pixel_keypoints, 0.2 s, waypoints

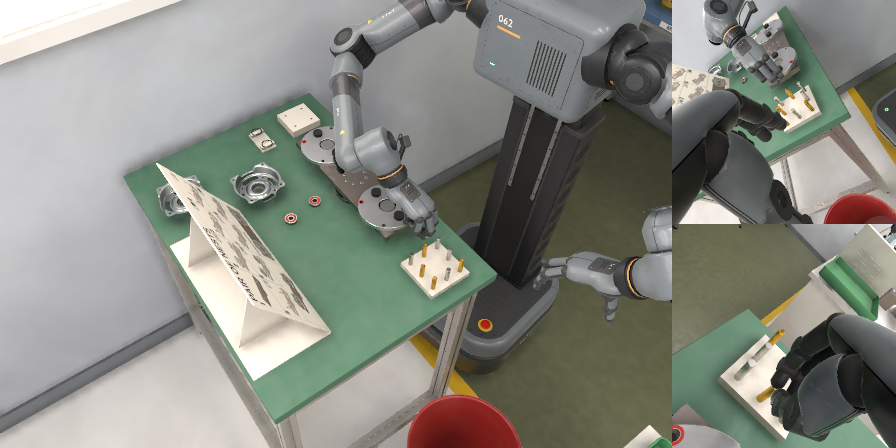R 186 7 1311, 7 65 76, 72 50 -49, 0, tips 19 44 119, 25 61 123, 6 60 122, -13 42 58. L 427 123 1015, 3 62 78, 68 56 -47, 96, tips 17 13 122, 29 -106 123, 6 -107 125, -18 -107 121. Base. Camera 1124, -3 -62 -78

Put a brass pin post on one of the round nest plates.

R589466496580513500596525492t498483505i500505502m500507503r500499505 L763546500770636500713574500 B500500501
